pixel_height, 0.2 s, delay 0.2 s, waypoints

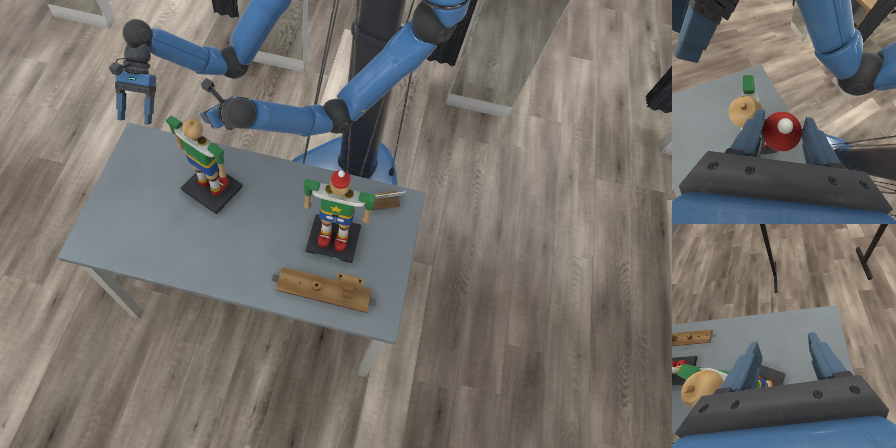R -498 1235 934, -11 69 -71, -99 0 16, 66. L -278 1226 957, -45 70 55, 77 0 63, 53. Base. Camera 1637, 5 89 45, 100 -5 0

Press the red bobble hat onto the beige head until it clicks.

R134117402500500500500 L198109430502496501491 B500500500
